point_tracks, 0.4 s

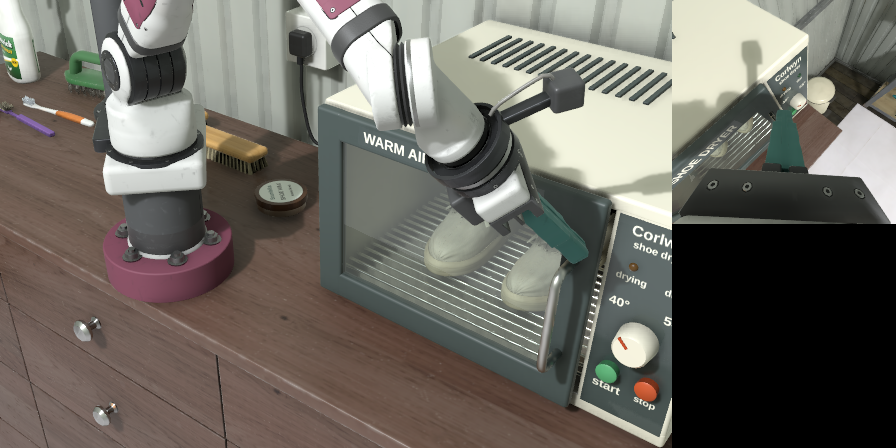R 207 19 711, 66 48 58, 7 73 -69, 0. Camera 636, 0 -85 -53
0: (497.0, 174.3, 0.642)
1: (567.7, 236.6, 0.718)
2: (573.8, 253.5, 0.704)

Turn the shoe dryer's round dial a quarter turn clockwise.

0: (500.1, 252.8, 0.634)
1: (587.3, 270.6, 0.710)
2: (593.9, 291.5, 0.700)
